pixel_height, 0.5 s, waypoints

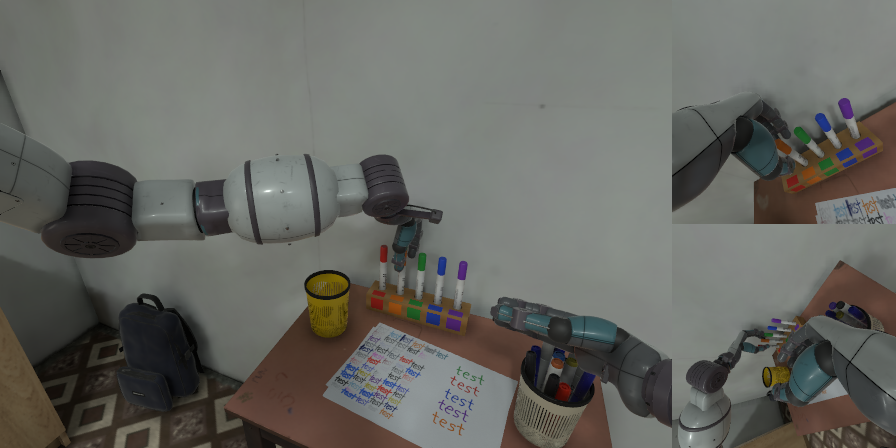R 228 348 406, -84 0 54, 44 58 69, 41, tips 21 27 153, 34 88 154, 9 89 154. L 139 447 720, 0 100 9, -43 8 -90, 34, tips 21 -31 153, 34 -85 154, 9 -85 155. Base. Camera 595, -1 45 89, 100 2 0

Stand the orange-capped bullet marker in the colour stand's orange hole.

R508313248500500500501t500500500i500499500m500500500 L402245176500500500501t500500500i500500500m500500500 B500500500
